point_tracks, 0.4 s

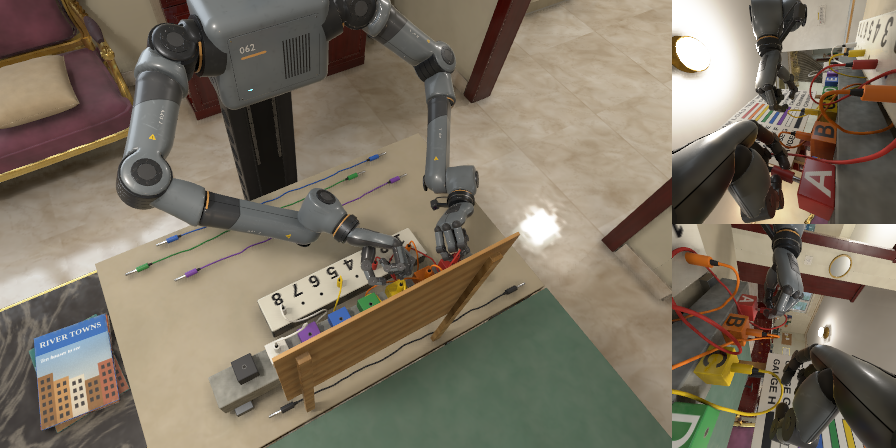R 120 124 921, 28 96 -7, 95 -29 -12, 13, tips 17 26 108, 26 67 109, 6 44 75, -13 41 67. L 276 84 1014, 18 98 -13, 64 -2 77, 0, tips 6 -38 106, 24 -53 111, 6 -45 63, -14 -43 56. Base. Camera 1896, 3 -52 -86
0: (376.0, 227.1, 0.929)
1: (385.0, 284.1, 0.922)
2: (400.1, 279.9, 0.919)
3: (0.017, 0.026, 0.108)
4: (0.026, 0.067, 0.109)
5: (0.006, 0.044, 0.075)
6: (-0.013, 0.041, 0.067)
10: (443.5, 208.8, 1.029)
11: (456.3, 259.0, 1.022)
12: (452.6, 259.7, 1.007)
13: (0.006, -0.038, 0.106)
14: (0.024, -0.053, 0.111)
15: (0.006, -0.045, 0.063)
16: (-0.014, -0.043, 0.056)
base: (0.000, 0.000, 0.000)

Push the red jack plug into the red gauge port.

0: (376.3, 227.5, 0.929)
1: (385.2, 284.6, 0.922)
2: (400.4, 280.3, 0.919)
3: (0.017, 0.026, 0.107)
5: (0.006, 0.044, 0.074)
10: (444.3, 208.5, 1.027)
11: (457.3, 258.7, 1.021)
12: (453.0, 259.6, 1.005)
13: (0.008, -0.032, 0.107)
14: (0.025, -0.059, 0.110)
15: (0.006, -0.045, 0.064)
16: (-0.014, -0.042, 0.057)
